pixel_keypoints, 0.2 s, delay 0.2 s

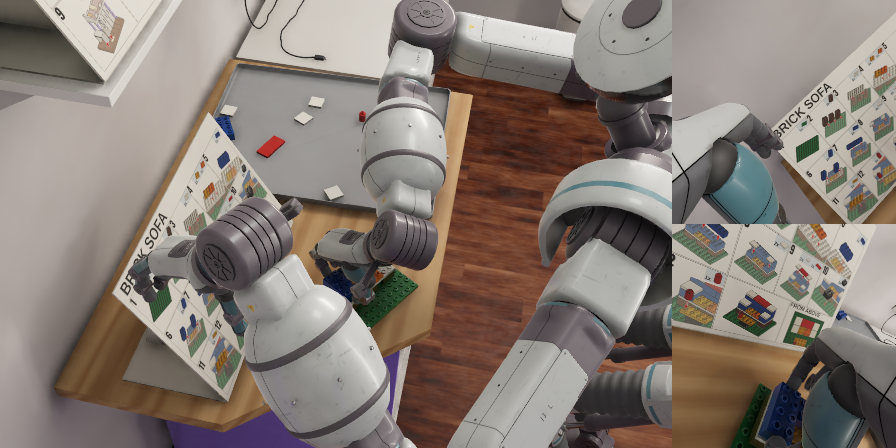R 11 111 1412, 2 62 78, -70 -55 45, 38, tips 22 18 144, 22 98 146, 9 56 79. L -193 112 1076, 0 66 75, 87 37 -32, 119, tips 21 14 152, 30 -130 154, 6 -130 154. Base. Camera 1183, 1 -66 -75

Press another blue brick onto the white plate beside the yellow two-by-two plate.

R505532503513601506497580501t500507499i500494500m500500500
